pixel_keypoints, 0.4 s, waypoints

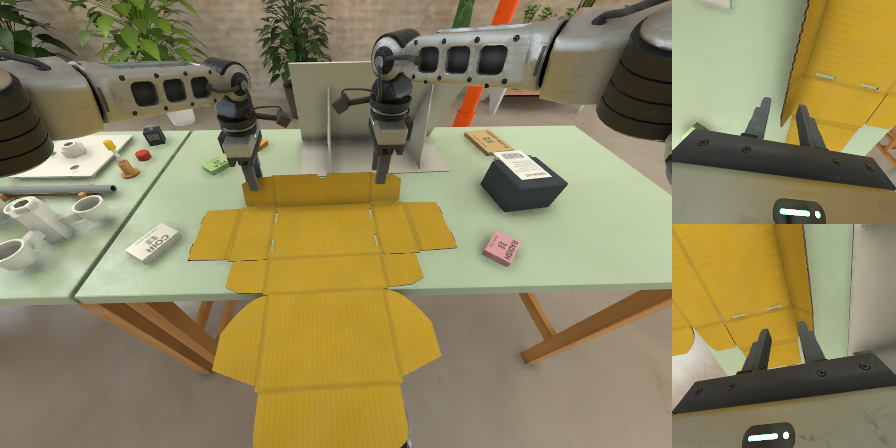R 91 -112 529, -1 67 74, -5 -74 67, 38. L -186 -103 577, 0 67 74, 4 74 -67, 36. Base. Head 0 48. Camera 428, 0 -67 -74

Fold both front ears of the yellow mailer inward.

R564352616556437602551414595 L405359501417443505421423497 B500500500 E500500
